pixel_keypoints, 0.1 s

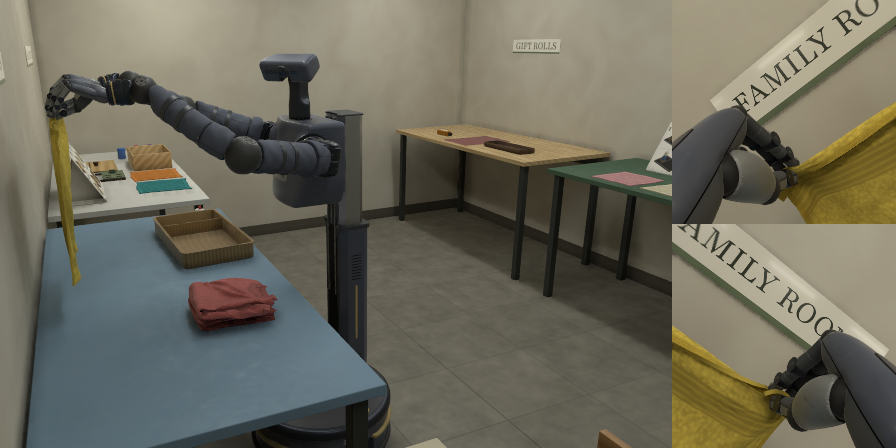R -797 -338 1673, -64 75 -16, -58 -61 -54, 0, tips 14 38 124, 22 51 126, 3 49 126, -12 47 122, -28 48 109. L -700 -274 1467, -70 71 -3, 64 64 42, 0, tips 14 -40 124, 22 -53 126, 5 -53 126, -12 -47 122, -27 -49 109. Base. Camera 724, -1 -96 -30

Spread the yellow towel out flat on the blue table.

R250277500224325499218318499t506539478i497477488m502487492r500500500l500500500 L254284499224339499217330499t507461478i497524488m500513493r500500500l500500500
